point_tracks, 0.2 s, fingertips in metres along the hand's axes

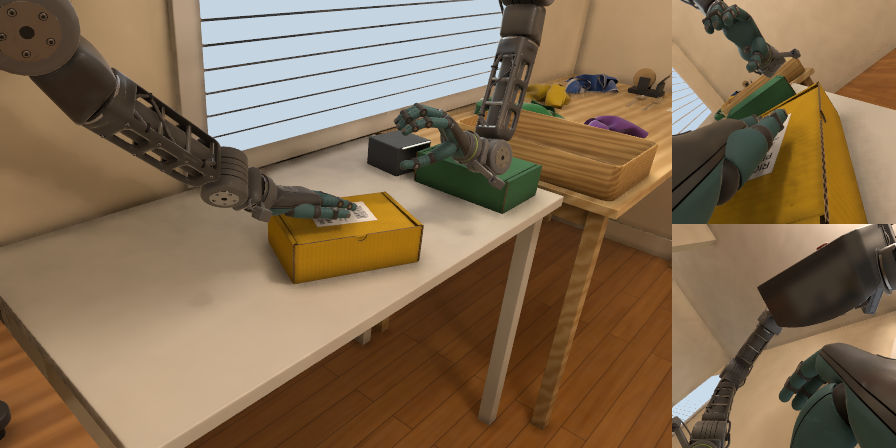R 128 -139 1006, -91 33 -24, -8 -72 -68, 62, tips 15 8 124, 21 85 126, 4 85 125, -13 86 122. L -43 32 998, 20 77 60, -74 52 -43, 27, tips 55 -104 74, 26 -143 97, 4 -150 106, -18 -143 100. Base. Camera 1271, 4 -89 -46
0: (463.4, 126.2, 1.035)
1: (406.1, 163.8, 1.034)
2: (406.3, 126.4, 0.978)
3 thumb: (0.015, 0.008, 0.124)
4 index: (0.021, 0.085, 0.126)
5 middle: (0.004, 0.085, 0.125)
6 ring: (-0.013, 0.086, 0.122)
10: (294.7, 186.2, 0.926)
11: (300.6, 248.2, 0.988)
12: (320.7, 234.1, 1.008)
13 thumb: (0.055, -0.104, 0.074)
14 index: (0.026, -0.143, 0.097)
15 middle: (0.004, -0.150, 0.106)
16 ring: (-0.018, -0.143, 0.100)
base: (0.000, 0.000, 0.000)

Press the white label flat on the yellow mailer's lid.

0: (463.5, 126.2, 1.035)
1: (406.2, 163.9, 1.034)
2: (406.4, 126.5, 0.978)
5 middle: (0.004, 0.086, 0.125)
10: (307.9, 187.6, 0.935)
11: (312.4, 249.3, 0.996)
12: (332.5, 235.2, 1.017)
15 middle: (0.004, -0.153, 0.102)
16 ring: (-0.018, -0.145, 0.097)
